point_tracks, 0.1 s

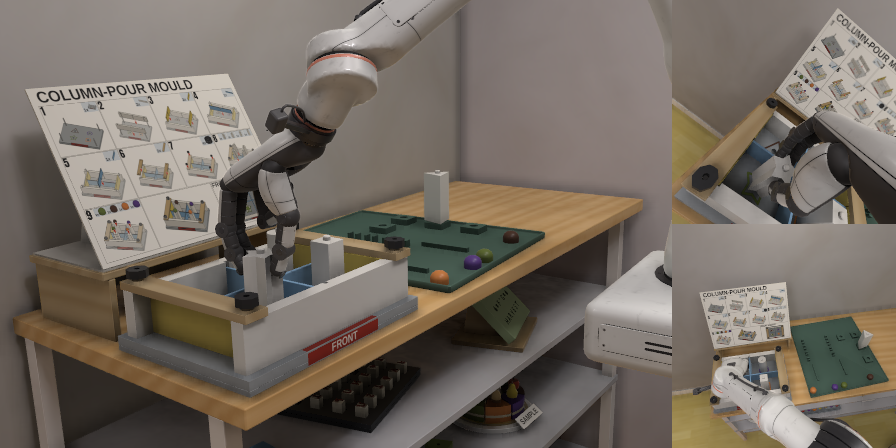R -101 52 1057, 5 98 20, -81 -8 59, 29, tips 22 41 176, 34 95 177, 9 88 177, -15 61 80, -31 59 73. Base. Camera 426, -4 -97 -23
0: (256.4, 174.8, 1.032)
1: (275.6, 262.3, 1.043)
2: (249.0, 258.2, 1.071)
3: (0.022, 0.041, 0.176)
4: (0.034, 0.095, 0.177)
5: (0.009, 0.088, 0.177)
6: (-0.015, 0.061, 0.080)
7: (-0.031, 0.059, 0.073)
base: (0.000, 0.000, 0.000)

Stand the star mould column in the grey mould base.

0: (257.4, 180.2, 1.033)
1: (272.6, 266.9, 1.048)
2: (254.2, 264.0, 1.068)
3: (0.023, 0.061, 0.170)
4: (0.032, 0.085, 0.175)
5: (0.009, 0.079, 0.174)
